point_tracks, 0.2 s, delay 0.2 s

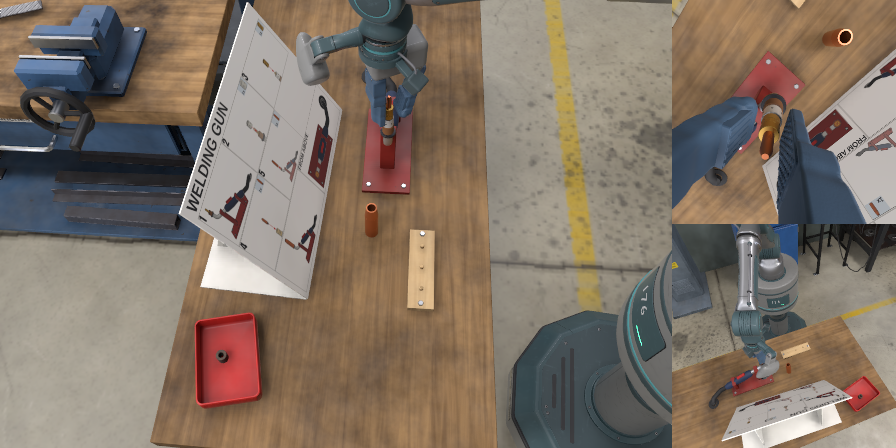R 74 -176 925, 6 49 87, -94 31 -11, 23. Base. Camera 928, -6 -49 -87
0: (382.3, 57.4, 0.821)
1: (394.0, 108.9, 0.928)
2: (368.8, 116.8, 0.923)
base: (0.000, 0.000, 0.000)

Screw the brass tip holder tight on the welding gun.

0: (387.6, 59.7, 0.817)
1: (389.5, 105.4, 0.931)
2: (382.5, 125.8, 0.911)
